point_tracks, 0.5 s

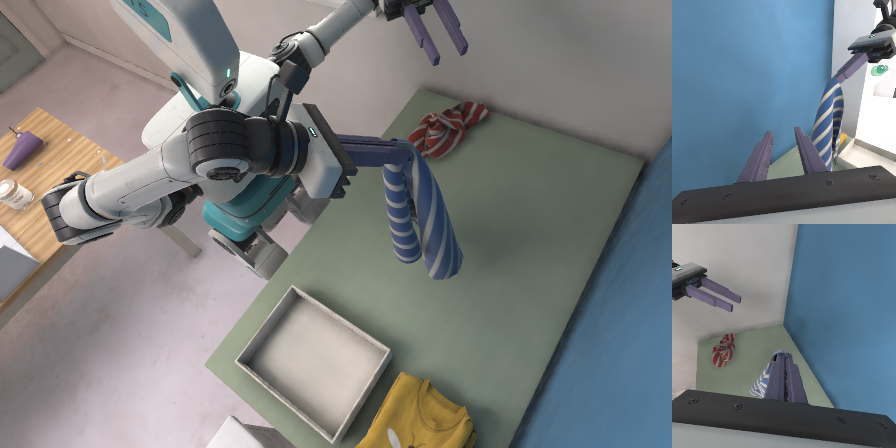R 89 -102 569, 83 -7 55, 41 74 -53, 2. L 195 -301 692, 34 90 -27, -93 36 1, 40. Base. Camera 1004, -20 -49 -85
0: (326.8, 148.6, 0.503)
1: (393.7, 146.9, 0.575)
2: (401.3, 156.8, 0.563)
10: (419.4, -1.7, 0.724)
11: (430.9, 56.1, 0.692)
12: (463.1, 43.6, 0.692)
base: (0.000, 0.000, 0.000)

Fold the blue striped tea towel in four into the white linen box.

0: (329.1, 137.8, 0.498)
1: (400.5, 132.6, 0.562)
2: (407.6, 141.9, 0.552)
10: (415.0, 39.8, 0.798)
11: (424.6, 94.8, 0.769)
12: (453.6, 83.8, 0.769)
